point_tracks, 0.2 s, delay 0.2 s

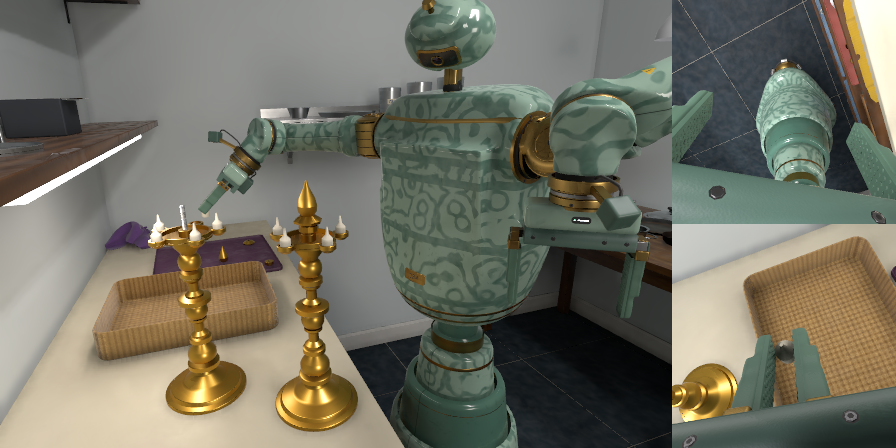R -294 -40 933, -67 73 9, -18 -28 94, 16. L 282 91 507, 4 96 29, -93 -7 35, 110. Base. Camera 523, -3 -96 -28
0: (239.4, 165.6, 0.923)
1: (203.7, 207.2, 0.916)
2: (205.6, 203.4, 0.950)
10: (578.4, 202.2, 0.471)
11: (507.7, 290.4, 0.530)
12: (627.8, 304.9, 0.484)
base: (0.000, 0.000, 0.000)

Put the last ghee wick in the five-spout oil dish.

0: (236.2, 145.2, 0.833)
1: (197.7, 192.3, 0.814)
2: (196.9, 189.2, 0.844)
10: (578.6, 202.0, 0.471)
11: (507.7, 290.1, 0.529)
12: (627.8, 304.8, 0.484)
